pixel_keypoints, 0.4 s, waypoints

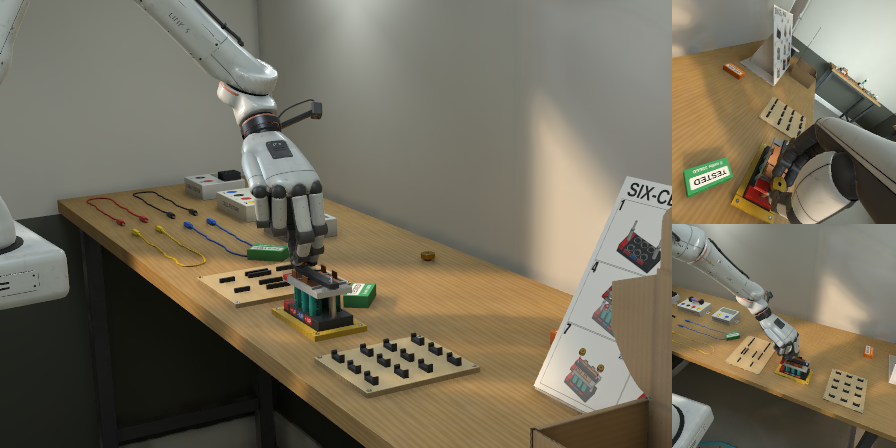R -57 44 1775, 5 97 25, 40 20 -89, 16, tips 22 48 176, 33 86 178, 8 84 177, -15 61 79, -32 60 72. Camera 567, -3 -97 -24

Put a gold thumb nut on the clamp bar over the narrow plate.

R460430502467537498460543505t502512497i499493498m500495498r500500500l501499500
